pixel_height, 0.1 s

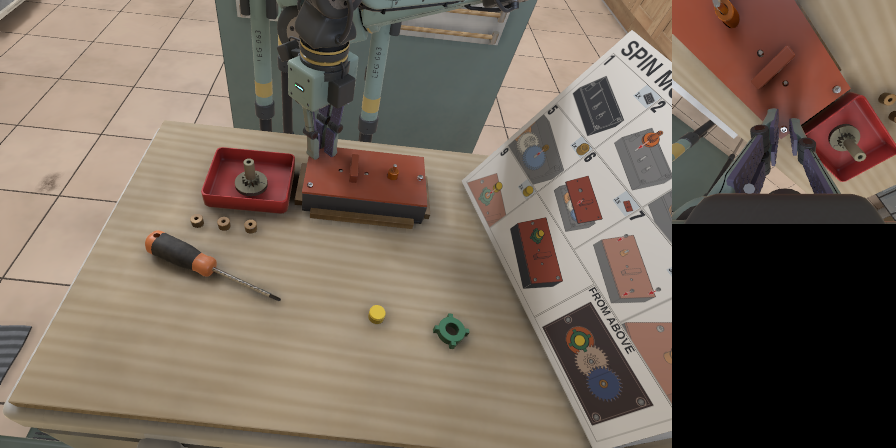R 4 437 516, 0 100 1, -72 0 -70, 14. Base. Camera 516, 5 78 63, 100 -7 0

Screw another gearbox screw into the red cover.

R319142079500439500500
